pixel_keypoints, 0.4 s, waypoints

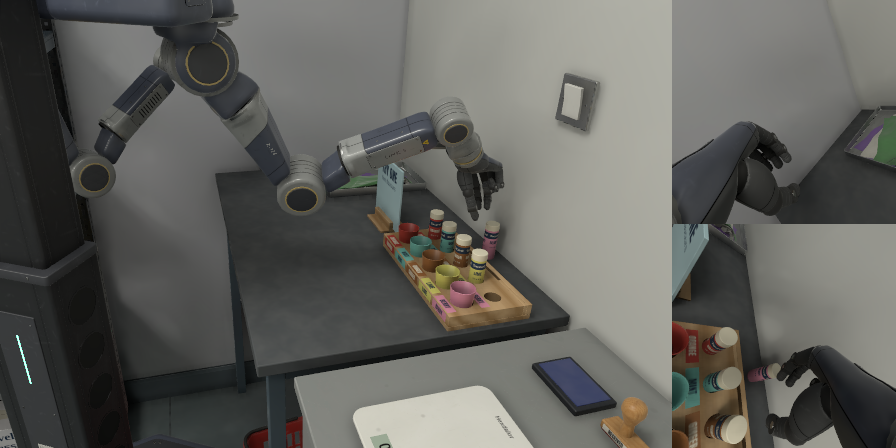R 296 -32 1105, 24 93 29, 48 -38 79, 43, tips 15 17 124, 24 76 125, 6 76 125, -10 40 66, -22 39 59. L -258 -302 1380, 29 66 70, -22 75 -62, 28, tips 15 -25 125, 21 -68 126, 4 -68 125, -12 -69 121, -27 -71 109. Base. Camera 1451, 3 -90 -44

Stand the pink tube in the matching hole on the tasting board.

R632395525653477529648459534t500500500i500500500m500500500r500500499l500500500 L380265500396334498403315502t499501500i500500500m500500500r500500500l500500500 B500500500
